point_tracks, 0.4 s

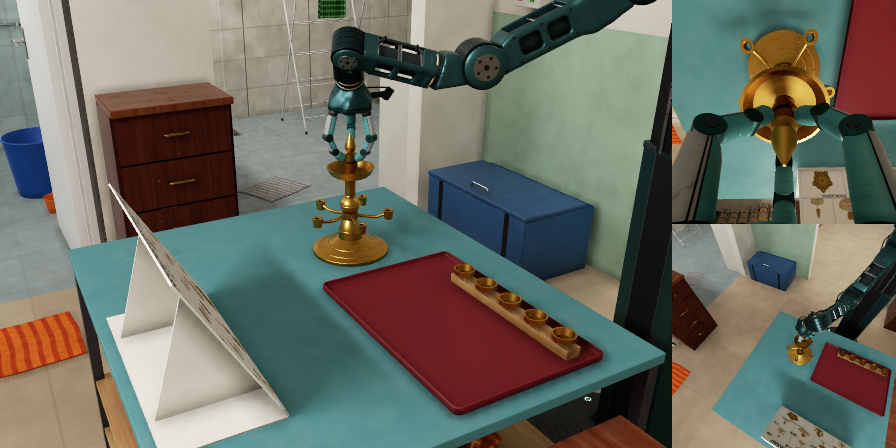R 30 -151 1460, 1 92 40, -6 40 -92, 25, tips 0 -21 152, 18 10 152, -18 10 152. Base. Camera 677, -1 -92 -40
0: (349.2, 96.7, 1.413)
1: (349.5, 149.3, 1.481)
2: (348.6, 155.6, 1.440)
3: (0.000, -0.021, 0.152)
4: (0.018, 0.010, 0.152)
5: (-0.018, 0.010, 0.152)
base: (0.000, 0.000, 0.000)

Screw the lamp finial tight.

0: (349.1, 96.8, 1.413)
1: (340.4, 150.2, 1.476)
2: (358.3, 154.8, 1.445)
3: (0.000, -0.023, 0.152)
4: (0.020, 0.012, 0.151)
5: (-0.020, 0.011, 0.151)
